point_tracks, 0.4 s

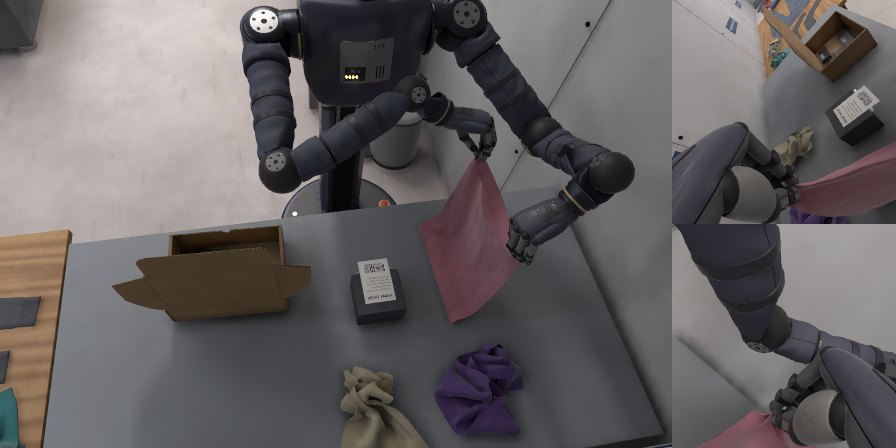R 326 -167 1098, 37 70 61, 93 -26 -26, 0, tips 13 41 124, 21 50 126, 2 48 125, -12 47 122, -28 49 109. L 364 48 976, -6 68 73, 96 -16 23, 0, tips 16 -39 125, 21 -51 126, 3 -46 125, -13 -47 122, -28 -49 109. Base. Camera 1196, 3 -49 -87
0: (468.4, 104.3, 1.024)
1: (474.6, 150.7, 1.100)
2: (483.5, 148.0, 1.095)
3: (0.013, 0.041, 0.124)
4: (0.021, 0.050, 0.126)
5: (0.002, 0.048, 0.125)
6: (-0.012, 0.047, 0.122)
7: (-0.028, 0.049, 0.109)
10: (537.5, 204.9, 0.888)
11: (519.9, 246.1, 0.978)
12: (511.2, 247.8, 0.973)
13: (0.016, -0.039, 0.125)
14: (0.021, -0.051, 0.126)
15: (0.003, -0.046, 0.125)
16: (-0.013, -0.047, 0.122)
17: (-0.028, -0.049, 0.109)
base: (0.000, 0.000, 0.000)

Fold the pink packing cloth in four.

0: (476.2, 117.0, 1.052)
1: (483.6, 158.4, 1.133)
2: (492.3, 155.8, 1.127)
3: (0.019, 0.075, 0.107)
4: (0.019, 0.030, 0.116)
5: (0.005, 0.038, 0.120)
10: (545.1, 215.4, 0.914)
11: (528.9, 251.3, 1.009)
12: (520.3, 253.3, 1.006)
13: (0.020, -0.074, 0.107)
14: (0.019, -0.030, 0.116)
15: (0.005, -0.037, 0.120)
